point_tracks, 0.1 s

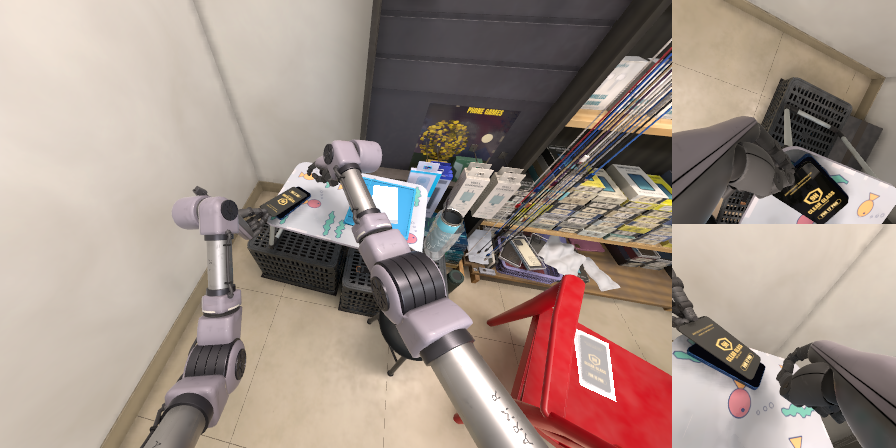R -39 -131 731, -12 48 87, -66 -69 29, 0, tips 32 78 94, 26 110 122, 5 40 64, -11 38 59, -27 36 54. L -228 -35 704, 62 -39 68, 26 -71 -65, 0, tips 15 -44 124, 21 -53 126, 5 -52 125, -12 -43 56, -28 -40 51. Base. Head -3 53. Camera 1149, 0 -60 -80
0: (326.2, 155.5, 0.627)
1: (325.0, 184.8, 0.728)
2: (321.0, 180.9, 0.734)
3: (0.032, 0.078, 0.094)
4: (0.026, 0.110, 0.122)
5: (0.005, 0.040, 0.064)
6: (-0.011, 0.038, 0.059)
7: (-0.027, 0.036, 0.054)
10: (226.2, 227.3, 0.623)
11: (262.7, 209.4, 0.698)
12: (262.3, 214.2, 0.711)
13: (0.015, -0.044, 0.124)
14: (0.021, -0.053, 0.126)
15: (0.005, -0.052, 0.125)
16: (-0.012, -0.043, 0.056)
17: (-0.028, -0.040, 0.051)
base: (0.000, 0.000, 0.000)
head: (-0.052, 0.929)

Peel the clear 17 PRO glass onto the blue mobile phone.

3: (0.032, 0.071, 0.102)
4: (0.026, 0.109, 0.122)
5: (0.005, 0.039, 0.065)
6: (-0.011, 0.038, 0.058)
7: (-0.027, 0.036, 0.055)
13: (0.020, -0.074, 0.108)
14: (0.019, -0.033, 0.116)
15: (0.005, -0.038, 0.117)
17: (-0.027, -0.040, 0.051)
